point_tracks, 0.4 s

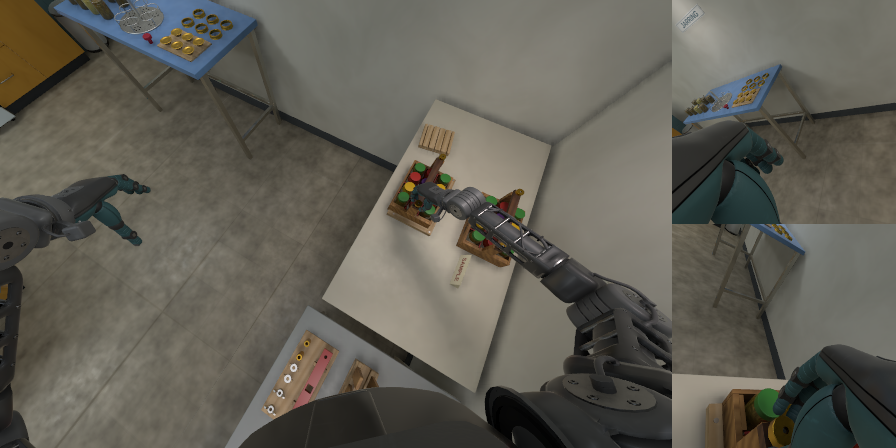R 311 -77 845, 0 33 94, -40 -86 31, 30, tips 15 24 125, 23 69 125, 6 69 125, -10 40 66. L -411 -21 466, 0 34 94, 18 93 -33, 96, tips 15 12 123, 21 -106 124, 4 -106 125, -13 -107 122. Base. Camera 1722, 0 -34 -94
0: (429.9, 187.2, 0.732)
1: (420.8, 208.2, 0.837)
2: (414.0, 197.1, 0.853)
3: (0.015, 0.024, 0.125)
4: (0.023, 0.069, 0.125)
5: (0.006, 0.069, 0.125)
6: (-0.010, 0.040, 0.066)
10: (74.8, 183.8, 0.354)
11: (134.4, 239.2, 0.447)
12: (140.9, 188.4, 0.486)
13: (0.015, 0.012, 0.123)
14: (0.021, -0.106, 0.124)
15: (0.004, -0.106, 0.125)
16: (-0.013, -0.107, 0.122)
base: (0.000, 0.000, 0.000)

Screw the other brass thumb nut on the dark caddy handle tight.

0: (430.6, 186.5, 0.732)
1: (423.5, 205.9, 0.839)
2: (412.1, 198.3, 0.850)
3: (0.015, 0.024, 0.124)
5: (0.006, 0.070, 0.125)
6: (-0.010, 0.041, 0.066)
10: (74.7, 183.7, 0.353)
11: (134.3, 239.2, 0.447)
12: (140.9, 188.4, 0.486)
